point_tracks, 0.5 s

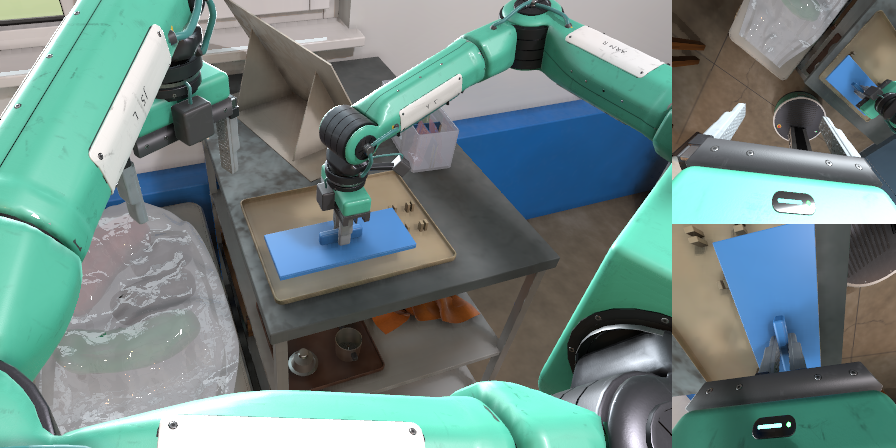R 10 17 945, -5 73 68, 34 65 -67, 13. L -163 -44 580, -5 73 68, 66 -49 57, 110. Base. Camera 1530, 5 -73 -68
0: (344.9, 179.7, 0.863)
1: (337.6, 226.7, 0.956)
2: (344.2, 239.1, 0.934)
10: (166.2, 82.5, 0.499)
11: (231.1, 158.2, 0.617)
12: (132.3, 211.3, 0.543)
base: (0.000, 0.000, 0.000)

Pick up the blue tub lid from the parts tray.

0: (367.2, 116.5, 0.826)
1: (356.9, 174.5, 0.913)
2: (364.6, 180.5, 0.902)
10: (166.6, 82.6, 0.499)
11: (231.3, 158.2, 0.617)
12: (132.4, 211.3, 0.543)
